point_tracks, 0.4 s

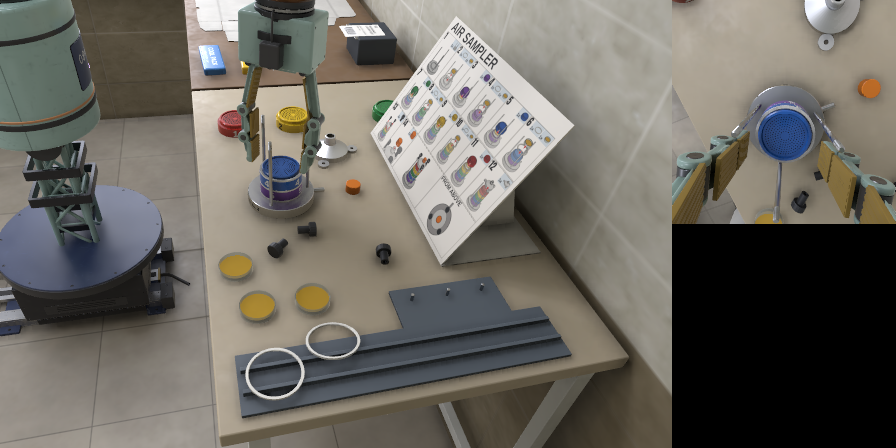R -99 -126 918, -9 81 58, 96 23 -17, 86. Base. Camera 632, 7 -75 -66
0: (280.9, 86.1, 0.848)
1: (250.4, 145.3, 0.927)
2: (307.2, 157.9, 0.909)
base: (0.000, 0.000, 0.000)

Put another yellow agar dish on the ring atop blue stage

0: (278.0, 33.2, 0.783)
1: (245.1, 102.6, 0.859)
2: (307.8, 113.1, 0.848)
